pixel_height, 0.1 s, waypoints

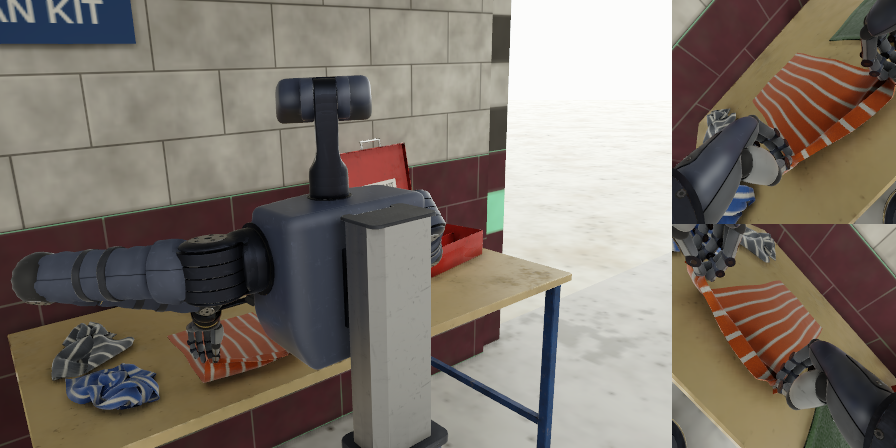R -132 643 1269, -2 100 3, -75 -4 66, 0, tips 16 46 121, 20 59 125, 4 56 124, -13 53 122, -28 56 109. L -314 622 1166, 0 100 0, 35 0 -94, 0, tips 15 -46 121, 21 -58 125, 5 -55 123, -12 -53 121, -28 -56 109. Base. Camera 697, -1 25 97, 100 4 0

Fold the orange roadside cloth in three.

R292332074503500503501t503520490i500483494m500495497r500500500l500500500 L211349089500500500501t504480490i499515494m500504498r500500500l500500500
